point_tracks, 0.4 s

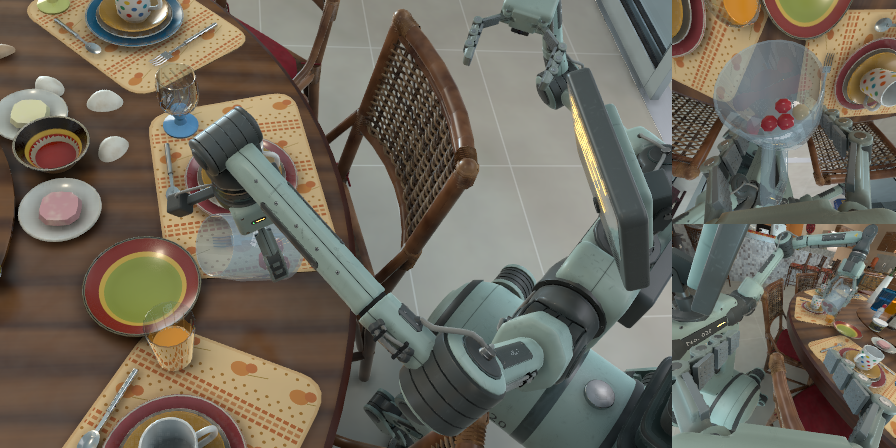R 273 -242 1113, -37 88 -31, -93 -34 14, 116. L -98 26 945, 7 46 88, -42 -79 45, 89. Camera 980, 11 -58 -81
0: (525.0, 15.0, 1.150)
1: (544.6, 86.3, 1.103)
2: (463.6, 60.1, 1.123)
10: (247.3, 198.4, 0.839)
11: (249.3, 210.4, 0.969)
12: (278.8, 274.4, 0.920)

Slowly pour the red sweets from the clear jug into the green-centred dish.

0: (524.8, 15.0, 1.150)
1: (544.6, 86.3, 1.103)
2: (463.6, 60.1, 1.123)
10: (194.0, 212.6, 0.874)
11: (211.7, 210.1, 1.004)
12: (250.6, 260.1, 0.969)
